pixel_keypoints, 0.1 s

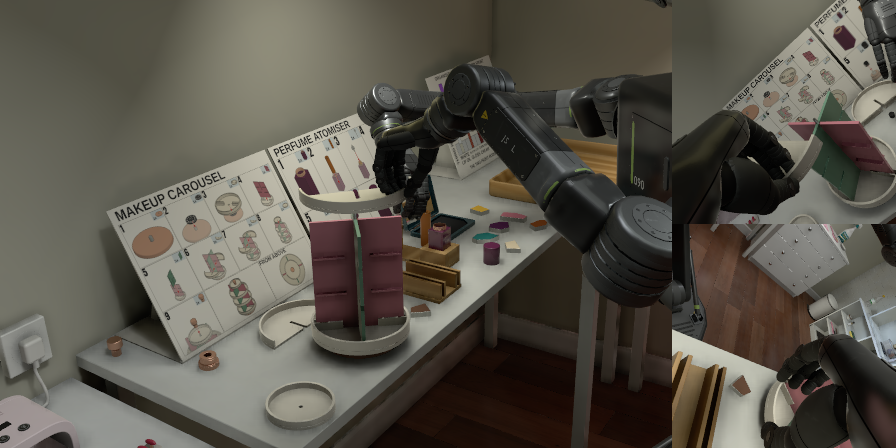R 138 -28 1558, -9 98 19, 53 21 -82, 43, tips 15 21 124, 21 78 125, 4 79 125, -12 80 122, -27 75 109. L 107 -54 1208, -10 86 50, 70 41 -58, 0, tips 15 -41 125, 20 -58 125, 4 -55 125, -13 -54 121, -28 -54 110. Base. Camera 1524, -6 -93 -37

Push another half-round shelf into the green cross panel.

R555399531547482529557489537t500508500i500488500m500488500r500488500l500496500 L580337500572448501564443499t499483494i500512495m501505497r500502499l500500500 B500500500
